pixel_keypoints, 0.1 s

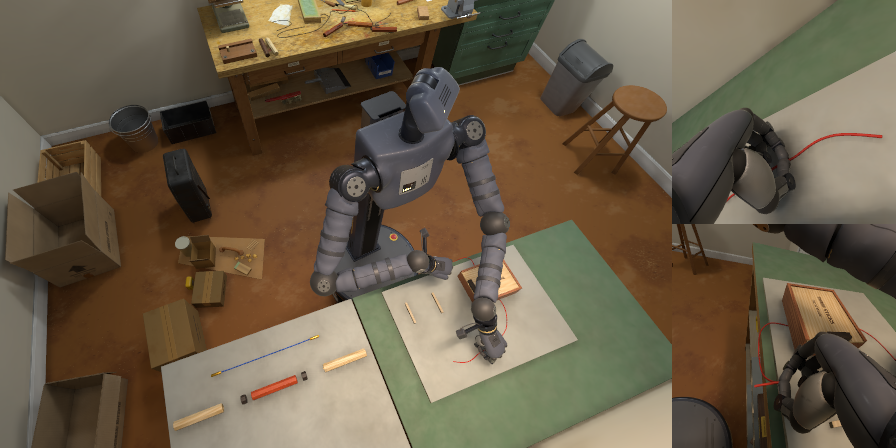R 379 153 1372, 5 17 98, 99 12 -7, 0, tips 17 42 107, 19 51 108, 6 45 63, -10 43 56, -22 42 51. L 507 449 1269, -1 50 87, -54 -73 42, 0, tips 18 -38 106, 20 -49 107, 6 -44 66, -10 -40 59, -21 -40 53. Base. Camera 2170, 0 -50 -87

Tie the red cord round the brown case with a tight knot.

R607556500595559500604559500t504521484i504482486m500500501r500500500l500500500 L658678496643685496647692496t503480487i504517486m500500498r500499499l500499498 B500500500
